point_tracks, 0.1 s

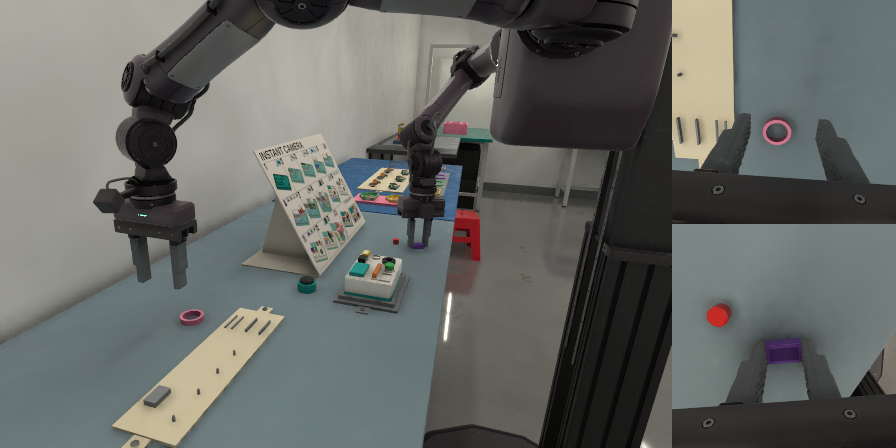R 215 47 1092, -2 95 31, 98 -3 17, 29. L -271 82 648, -3 95 31, -95 -12 28, 56. Base. Camera 391, 3 -95 -31
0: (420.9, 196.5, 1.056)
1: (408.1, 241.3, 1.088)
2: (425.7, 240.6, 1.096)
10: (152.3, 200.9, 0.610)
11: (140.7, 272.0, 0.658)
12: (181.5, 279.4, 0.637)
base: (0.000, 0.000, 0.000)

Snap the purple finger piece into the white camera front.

0: (421.0, 194.1, 1.053)
1: (413.4, 238.9, 1.088)
2: (420.6, 238.7, 1.091)
10: (152.5, 200.9, 0.611)
11: (140.8, 271.9, 0.658)
12: (181.6, 279.3, 0.637)
